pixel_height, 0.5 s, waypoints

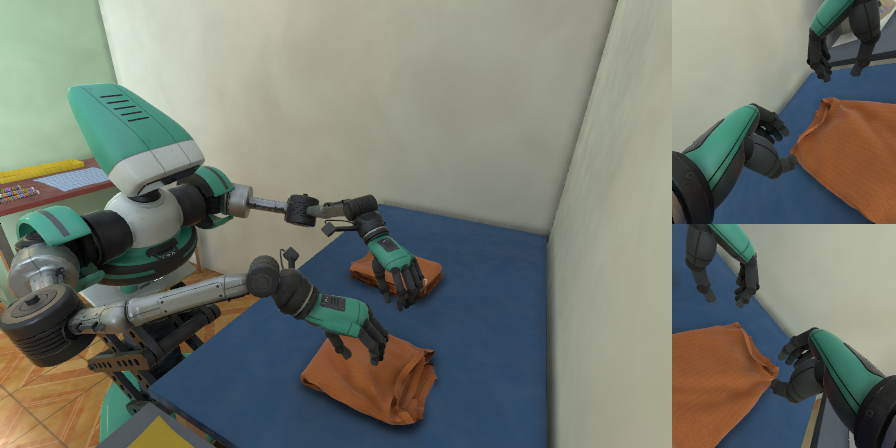R 45 451 462, 28 96 -1, 96 -28 -4, 32, tips 15 23 124, 21 70 125, 4 70 125, -13 70 121, -27 73 109. L 128 452 605, 16 96 -23, -50 28 82, 32, tips 15 -24 124, 21 -70 125, 4 -70 125, -12 -71 122, -28 -72 109. Base. Camera 585, 0 41 91, 100 -1 0

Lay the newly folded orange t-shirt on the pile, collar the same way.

R313343105499484528501t500500500i500501500m500500500r500500500l500500500 L353298105525512514500t500500500i500500500m500500500r500501500l499500501 B500500500
